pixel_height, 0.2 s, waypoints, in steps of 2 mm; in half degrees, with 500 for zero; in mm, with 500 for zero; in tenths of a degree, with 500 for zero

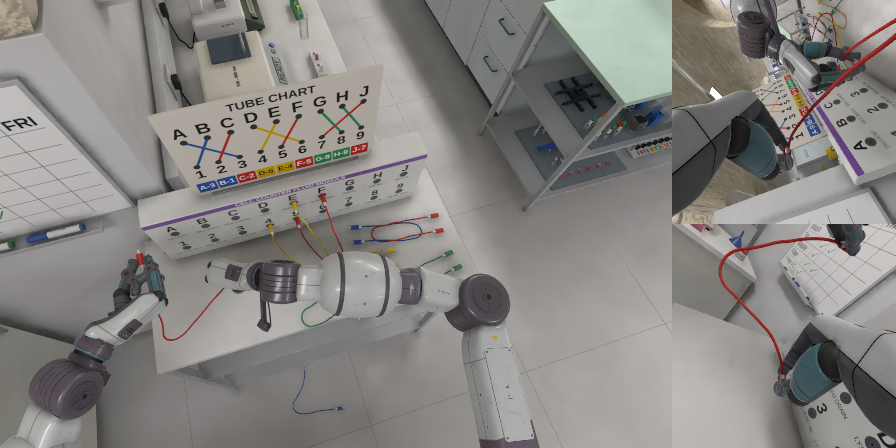R -278 987 324, -22 94 25, -93 -28 23, 1, tips 21 41 153, 25 70 155, 9 55 79. L -407 781 287, -28 16 95, -96 6 -29, 0, tips 21 -44 153, 24 -72 156, 9 -56 79. Base. Camera 2002, 0 90 44, 100 0 0

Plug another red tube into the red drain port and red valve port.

R231271513524490494499t501511497i501490497m500500500 L159265583490501497500t501494499i501507498m500500500 B500500500
